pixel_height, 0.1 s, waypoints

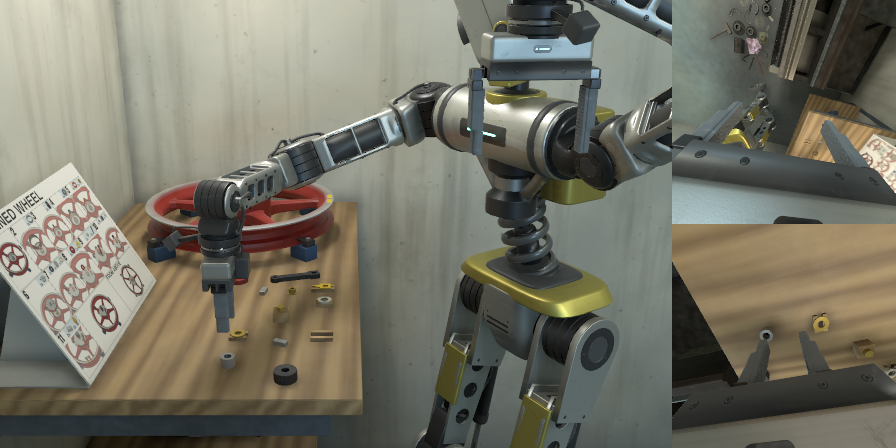R -193 544 1117, 0 100 0, 2 0 100, 42. L 218 183 820, 0 100 0, -100 0 -3, 110. Base. Camera 616, 0 32 95, 100 1 0

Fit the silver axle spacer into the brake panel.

R224336053499500501500 L528141434499500500500 B499500500
